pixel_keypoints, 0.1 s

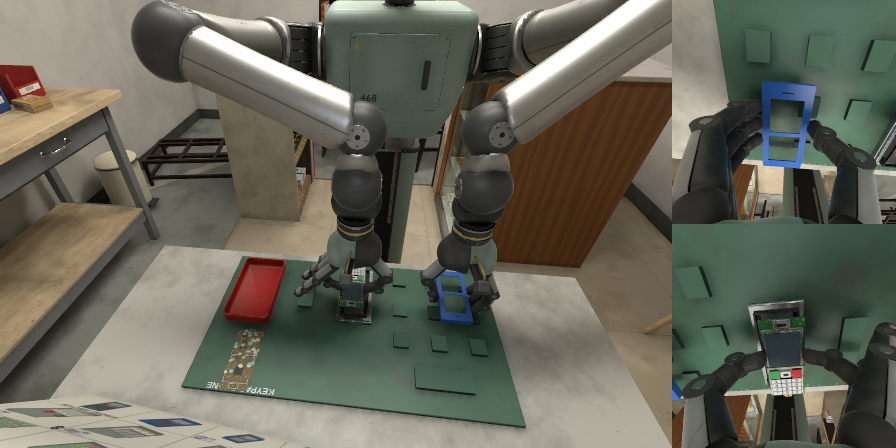R 32 124 657, 1 78 62, -99 -7 10, 37, tips 0 -28 129, 23 99 133, 0 27 130, -23 94 137. L 217 132 640, 3 79 61, -99 -5 12, 49, tips 0 36 145, 23 -32 147, 0 -32 147, -23 -31 147. Base. Camera 543, 0 -79 -62

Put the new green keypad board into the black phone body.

R521532509532604508505601507t500501500i500500500m500499499r500504496 L630533500602604499631608501t500493499i500503500m500505499r500505499 B500500500
